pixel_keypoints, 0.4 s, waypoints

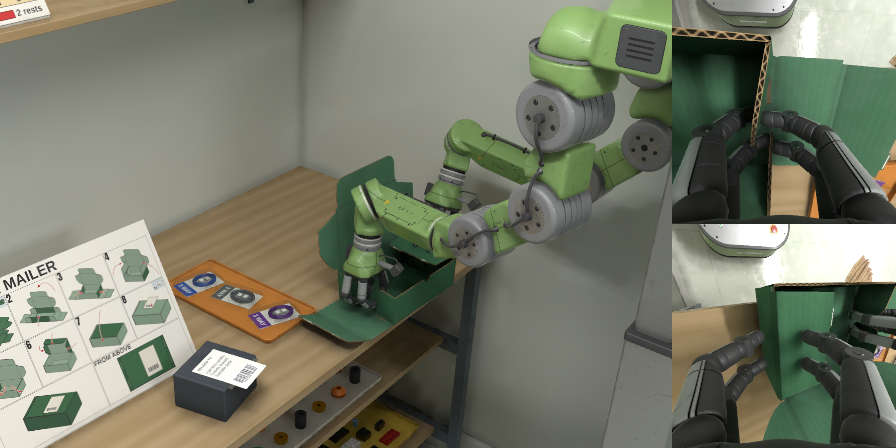R 216 47 2060, -29 94 15, -59 -5 -81, 40, tips 19 -29 147, 18 27 146, -18 28 146, -18 -29 147. L 55 181 1933, -7 91 42, -63 29 -72, 0, tips 19 -17 130, 18 -33 147, -18 -22 147, -18 -7 133. Base. Camera 1091, 3 -88 -47

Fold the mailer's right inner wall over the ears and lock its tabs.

R594470484596534500579547500i500502501m500501501r500500500 L530556502521631501527627501t500487485i500514500m500517495r500489491 B500500500
